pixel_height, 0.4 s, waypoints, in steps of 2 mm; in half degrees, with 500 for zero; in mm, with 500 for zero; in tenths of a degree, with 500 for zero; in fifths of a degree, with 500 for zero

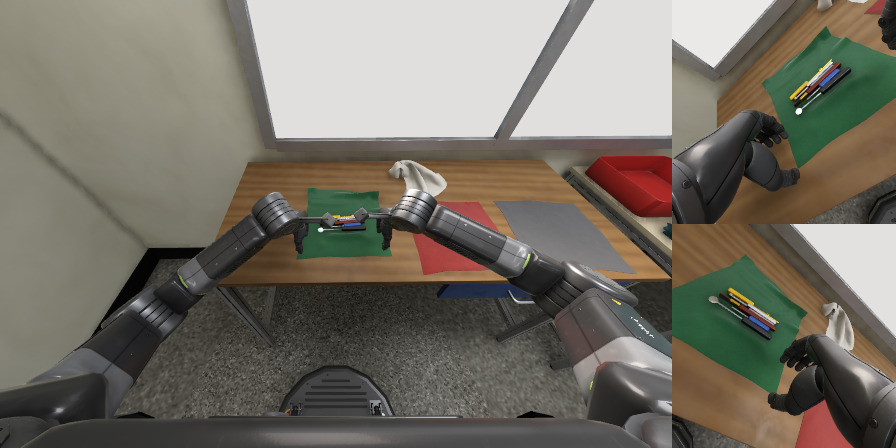R 137 522 400, 0 100 -7, -2 7 100, 50, tips 15 14 124, 21 79 125, 4 80 125, -13 80 122, -28 82 109. L -98 521 388, 0 100 -7, -4 -7 -100, 50, tips 15 -14 124, 21 -79 125, 4 -79 126, -13 -79 122, -27 -82 109. Base. Head 0 49. Camera 1445, 0 76 66, 100 0 0

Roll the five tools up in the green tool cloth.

R382238459500500500499t500500500i500500500r500500500l500500500 L302241459i500500500m500500500l500501500 B500500500
